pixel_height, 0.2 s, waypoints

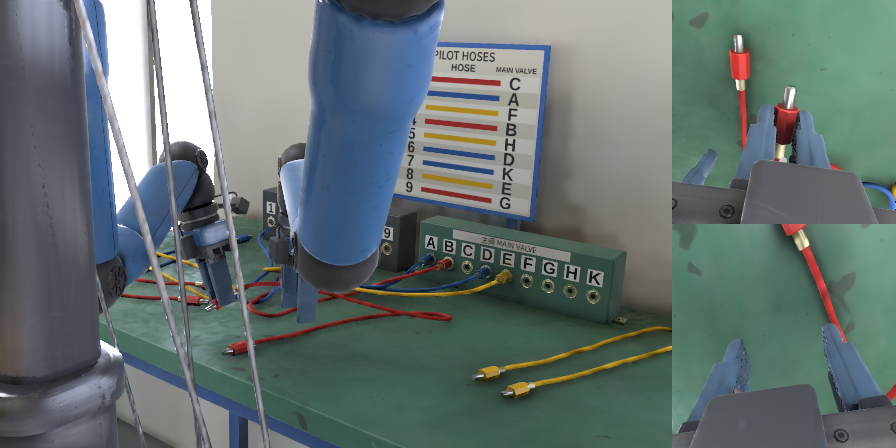R -50 422 1109, -2 100 -1, -41 0 91, 60. L -176 421 1148, 27 96 -9, -58 24 78, 17. Base. Camera 495, 1 25 97, 100 -2 0

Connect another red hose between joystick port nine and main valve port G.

R297306073 L214289077504499501483 B500500500
